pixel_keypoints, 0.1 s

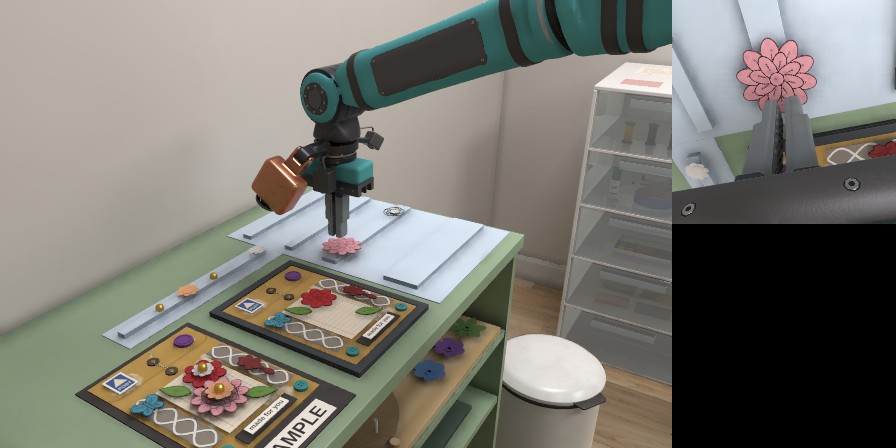R 3 7 1053, 2 91 41, 83 22 -52, 5. Camera 494, -2 -91 -42

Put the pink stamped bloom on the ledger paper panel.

R502401513497499514511505512
